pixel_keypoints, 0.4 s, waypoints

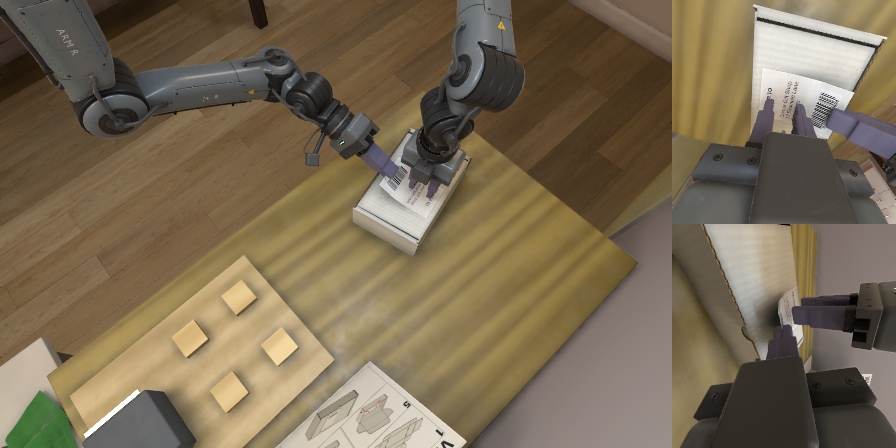R 105 -106 824, 74 63 24, 38 -10 -92, 0. L 169 -75 807, 3 41 91, -83 -49 25, 28. Base. Camera 814, -4 -41 -91

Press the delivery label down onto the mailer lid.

R506359509547422512554419505 L596396505573439505595456505 B500500500
